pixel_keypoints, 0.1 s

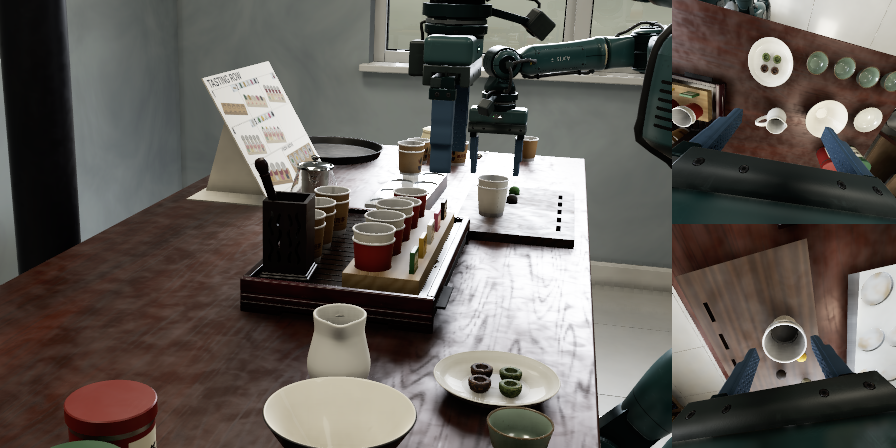R 317 -111 1740, -2 96 28, -97 -9 24, 72. L 120 -79 925, -2 96 27, -26 26 -93, 110. Base. Camera 476, 2 -96 -27

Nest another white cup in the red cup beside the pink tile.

R660339503678430503635425502 L618217500 B500500500
